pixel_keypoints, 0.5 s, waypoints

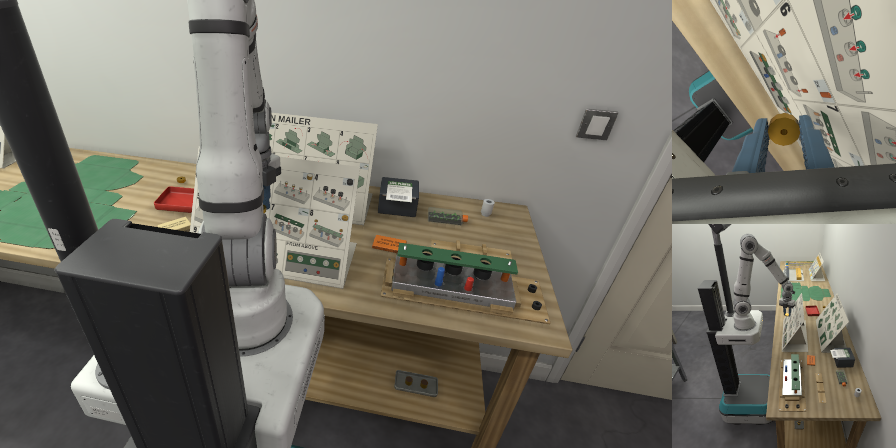R -182 -41 1011, -4 82 57, 60 -44 67, 29. Base. Camera 734, 3 -82 -57

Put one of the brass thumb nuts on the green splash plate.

R497409464496482473496476458 B500500500
